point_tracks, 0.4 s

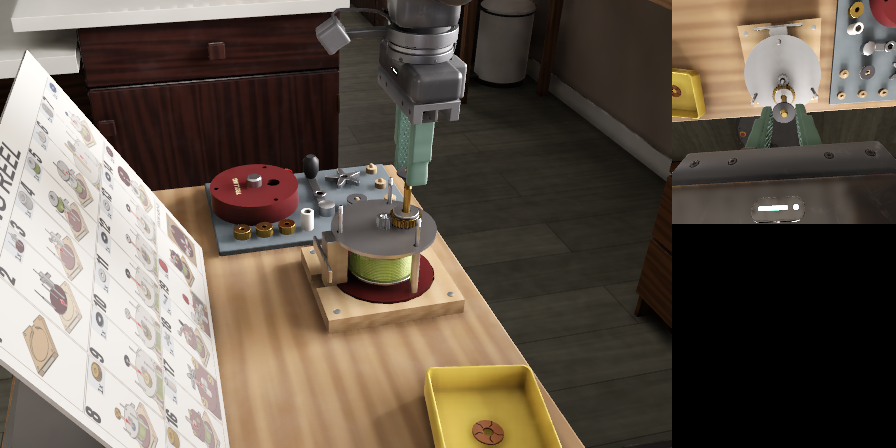R 79 -62 785, -1 85 53, -25 -52 82, 27. Camera 515, 1 -85 -53
0: (418.3, 54.2, 0.722)
1: (417.6, 174.9, 0.766)
2: (402.7, 154.7, 0.804)

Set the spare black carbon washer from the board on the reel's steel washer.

0: (416.0, 95.1, 0.744)
1: (415.0, 209.1, 0.790)
2: (401.7, 189.6, 0.825)
